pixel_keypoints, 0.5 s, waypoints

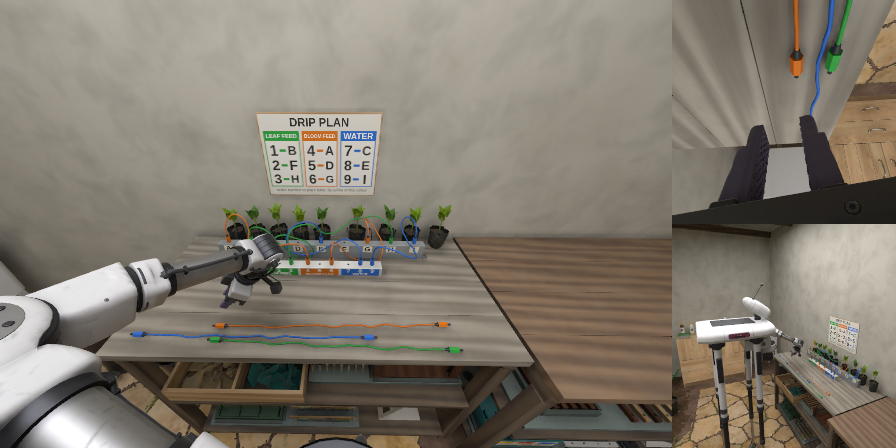R -303 207 622, -63 64 44, 12 64 -76, 27. Base. Head 0 34. Camera 1435, 0 -83 -56

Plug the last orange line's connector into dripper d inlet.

R422605533401623522395646518 B500499499 E505505
